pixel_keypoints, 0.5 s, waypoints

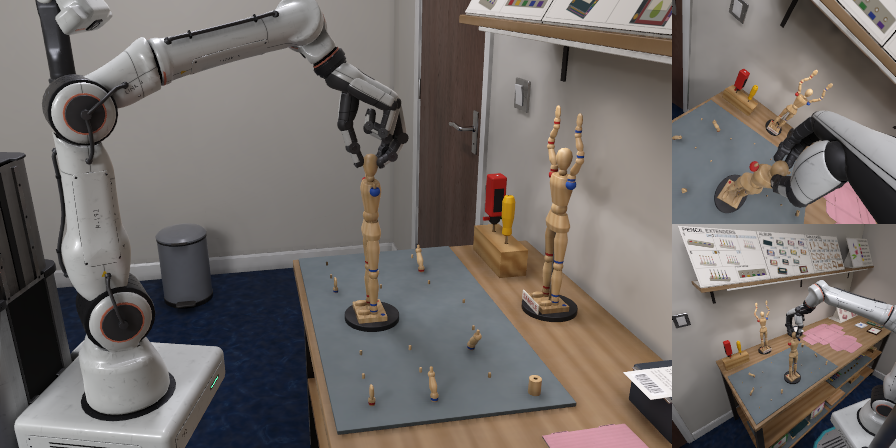R 68 -133 1267, 1 95 33, 99 -5 13, 21, tips 21 45 176, 34 87 178, 8 88 177, -14 61 79, -32 59 72. Camera 697, -3 -94 -35

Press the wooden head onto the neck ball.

R533308499520400499545398500t500492500i500508500m500508500r500499502l500499502
